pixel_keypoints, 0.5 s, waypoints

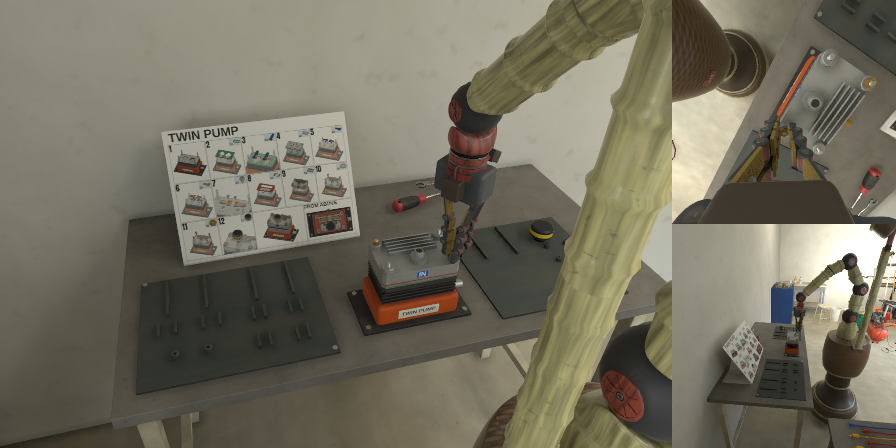R 219 43 982, 0 81 59, -73 -40 55, 12. Base. Camera 1582, 0 -81 -59

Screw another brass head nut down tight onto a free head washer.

R623448508614536505616523508 B500500500
